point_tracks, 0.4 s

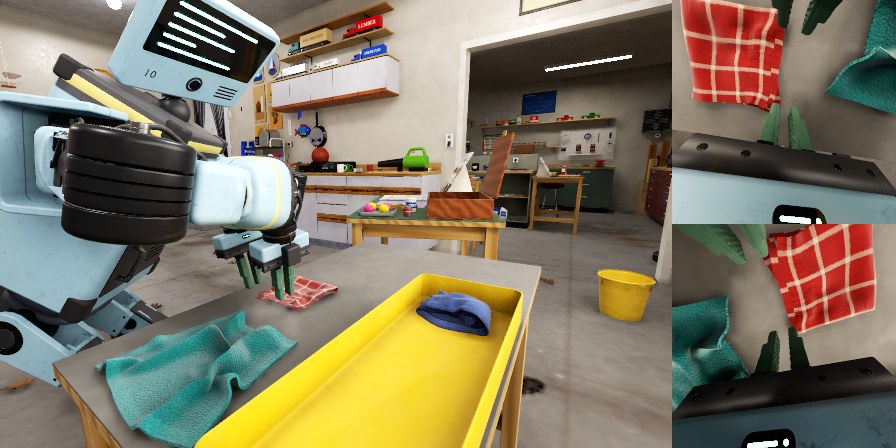R -107 139 662, 2 93 36, 70 -27 66, 14. L -189 129 726, 21 96 19, -69 28 -67, 13. Base. Camera 302, -2 -98 -18
0: (278.5, 236.7, 0.620)
1: (276.8, 293.3, 0.651)
2: (290.1, 286.6, 0.674)
10: (238.1, 229.2, 0.704)
11: (245.6, 282.7, 0.715)
12: (258.3, 276.8, 0.738)
base: (0.000, 0.000, 0.000)

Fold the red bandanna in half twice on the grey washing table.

0: (278.0, 229.3, 0.615)
1: (276.2, 286.7, 0.646)
2: (289.6, 280.2, 0.668)
10: (235.9, 223.1, 0.700)
11: (243.5, 276.9, 0.711)
12: (256.3, 271.2, 0.734)
